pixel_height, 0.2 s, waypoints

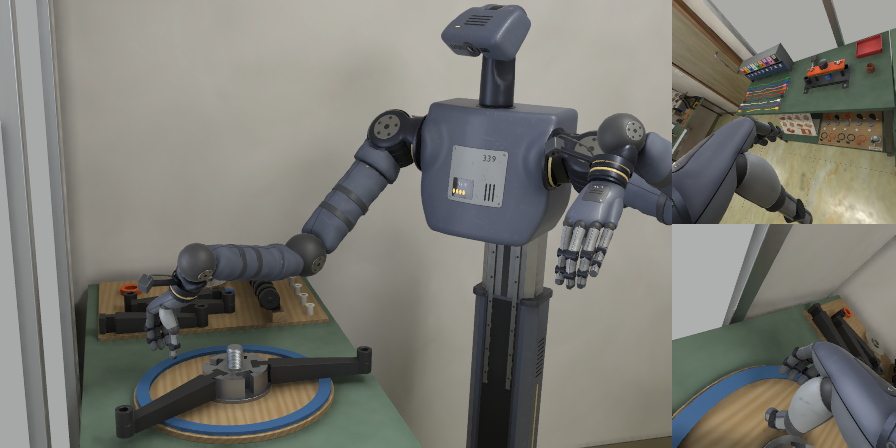R -332 700 1573, 1 100 -6, -68 5 73, 47, tips 15 16 124, 21 78 125, 4 78 126, -13 78 122, -28 81 109. L 381 412 1251, 0 100 0, 57 0 82, 96, tips 15 12 123, 21 -106 124, 4 -106 125, -13 -107 122, -28 -104 102. Base. Camera 796, 0 27 96, 100 -2 0

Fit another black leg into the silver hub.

R159333101502514501501t500499500i500500500m500499499r500500500l500500500 L577267384t500500500 B500500500
